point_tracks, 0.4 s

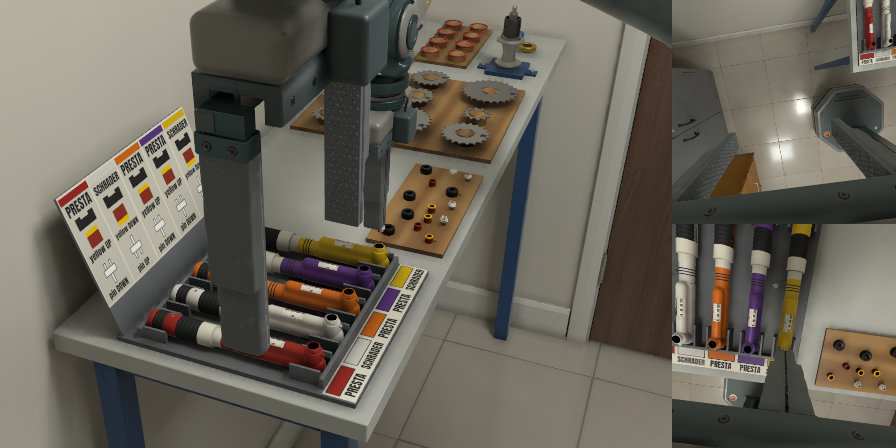R 51 -9 1151, -1 85 53, 37 -48 79, 1. L -21 21 515, 0 85 53, 38 -49 79, 128. Base. Camera 1542, 1 -85 -53
0: (376.9, 134.1, 1.088)
1: (371.1, 220.0, 1.143)
2: (376.4, 212.5, 1.159)
10: (294.9, 67.3, 0.451)
11: (345.6, 200.6, 0.573)
12: (240.4, 332.6, 0.456)
base: (0.000, 0.000, 0.000)

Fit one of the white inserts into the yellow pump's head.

0: (374.7, 151.2, 1.100)
1: (369.4, 235.3, 1.155)
2: (374.5, 227.9, 1.171)
10: (294.9, 67.4, 0.451)
11: (345.3, 200.7, 0.573)
12: (240.1, 332.6, 0.456)
